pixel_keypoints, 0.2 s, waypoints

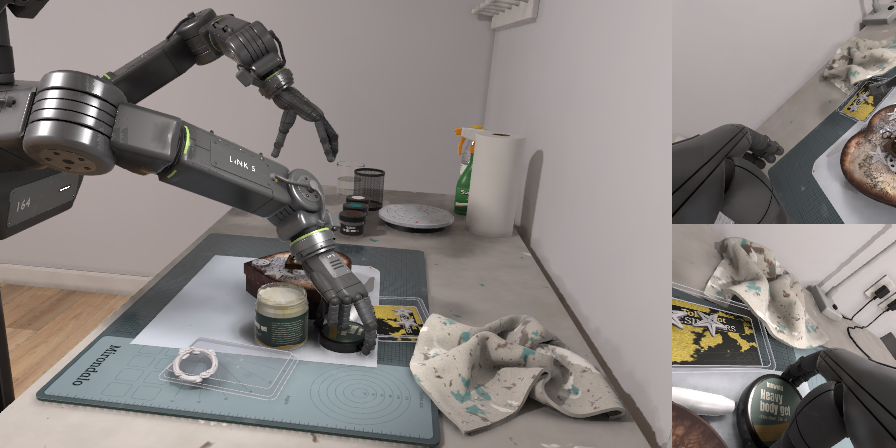R 10 153 798, -5 96 29, 73 23 -64, 81, tips 13 -9 104, 20 83 105, 5 88 105, -8 34 55, -18 33 50. L -58 -123 1003, -5 95 29, -99 -8 10, 81, tips 13 10 103, 18 -89 104, 3 -90 105, -11 -90 102, -24 -88 86. Camera 397, 5 -95 -29

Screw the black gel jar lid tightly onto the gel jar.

R511541500483643497532679503t500504500i500494500m500494500r500500500l500500500 L469291500
